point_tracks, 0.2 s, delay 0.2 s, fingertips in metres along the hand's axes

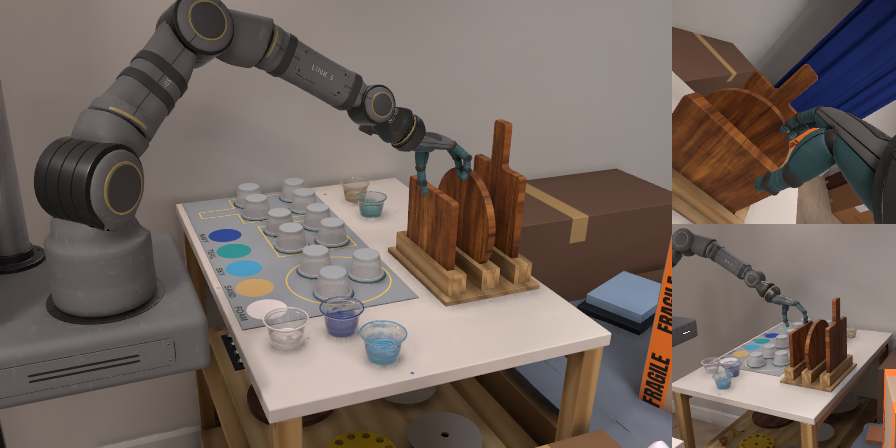R 193 -77 1257, 24 85 46, 90 -37 22, 64, tips 13 1 105, 20 78 105, 5 77 105. Base. Camera 616, 0 -92 -38
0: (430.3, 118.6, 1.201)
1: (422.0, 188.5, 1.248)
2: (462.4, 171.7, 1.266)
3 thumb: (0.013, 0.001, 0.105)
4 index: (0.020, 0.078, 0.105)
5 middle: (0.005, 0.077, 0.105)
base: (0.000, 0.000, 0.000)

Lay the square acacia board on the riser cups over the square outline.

0: (419.6, 137.2, 1.248)
1: (416.8, 202.0, 1.296)
2: (446.6, 189.7, 1.310)
3 thumb: (0.013, 0.011, 0.105)
4 index: (0.020, 0.066, 0.105)
5 middle: (0.005, 0.066, 0.105)
